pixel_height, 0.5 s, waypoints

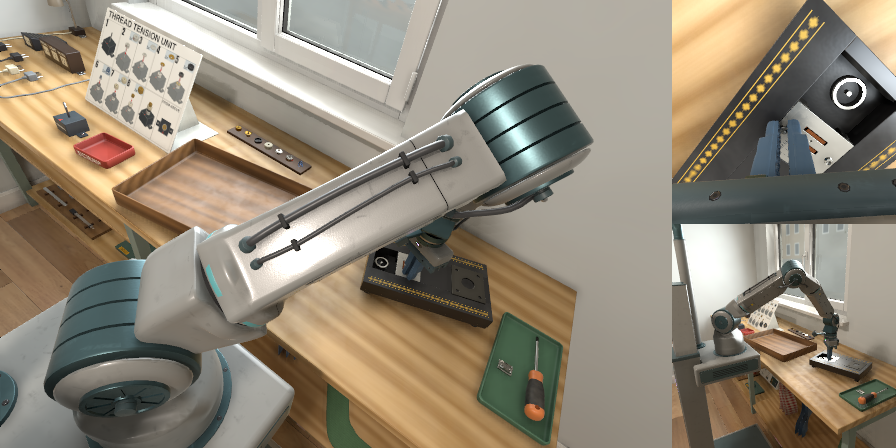R 285 597 490, 0 100 0, -52 0 86, 7. Base. Camera 662, 13 69 71, 98 -18 0

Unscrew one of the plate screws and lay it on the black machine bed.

R409271065500378500493 B500500500
